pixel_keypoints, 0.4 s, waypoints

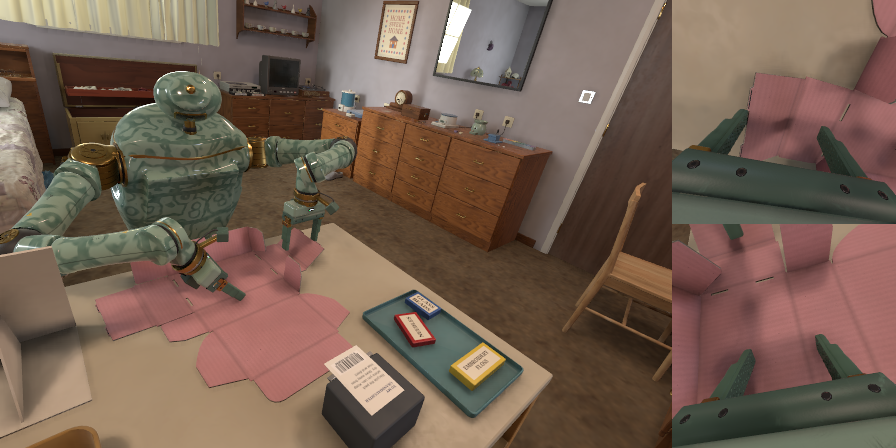R -251 144 832, 39 53 75, 65 42 -63, 80. L -99 47 983, -16 89 43, -70 20 -68, 92. Base. Camera 550, 13 -89 -45

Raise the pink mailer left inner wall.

R361560508386577507405610508 L464455474440520465470513467 B500500500
